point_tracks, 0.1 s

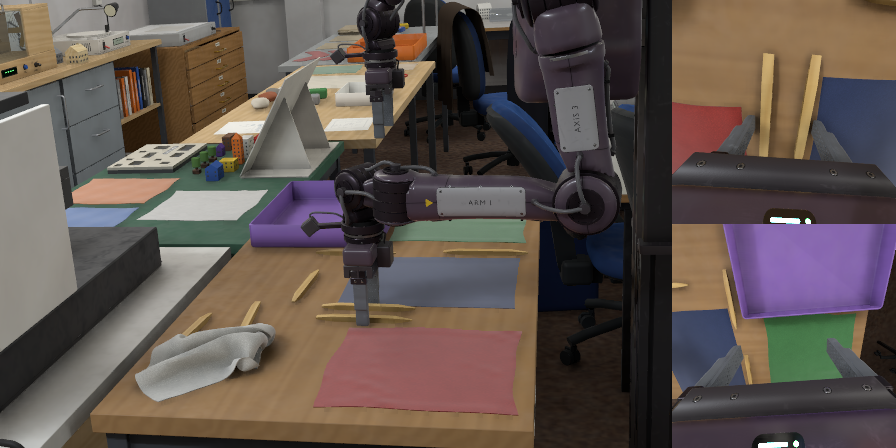R 97 -198 1990, 7 96 29, 20 -30 94, 110. L 53 139 1622, 7 95 29, 23 -30 92, 74. Base. Camera 618, -7 -95 -29
0: (379.7, 65.6, 1.955)
1: (378.1, 131.7, 1.929)
2: (387.7, 118.7, 2.050)
10: (362.7, 238.2, 1.587)
11: (372.6, 296.7, 1.666)
12: (361.0, 318.4, 1.579)
base: (0.000, 0.000, 0.000)

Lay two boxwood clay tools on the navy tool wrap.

0: (379.8, 65.6, 1.955)
1: (378.0, 131.8, 1.929)
2: (387.7, 118.7, 2.050)
10: (362.8, 237.1, 1.588)
11: (372.5, 296.7, 1.663)
12: (361.1, 316.7, 1.581)
